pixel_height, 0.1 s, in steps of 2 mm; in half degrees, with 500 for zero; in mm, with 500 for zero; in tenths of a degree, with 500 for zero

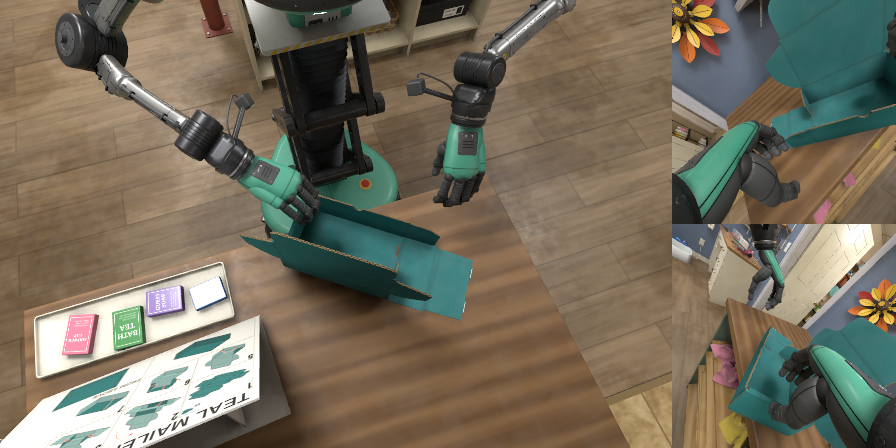R -67 684 315, 25 96 -11, 90 -27 -35, 40, tips 15 19 124, 21 74 125, 4 74 125, -13 75 121, -28 77 109. L 207 682 354, -9 100 -4, -2 4 100, 46, tips 15 -16 124, 21 -77 125, 4 -78 125, -13 -78 121, -27 -80 109. Base. Camera 1598, 1 93 37, 100 -1 0

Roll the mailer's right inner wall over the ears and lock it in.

R299200456509498520501t500500499i500501500m500500500r500500500l500500500 L459167455500525494501t500500500i500500500m500501500r500499500l500499500 B500500500
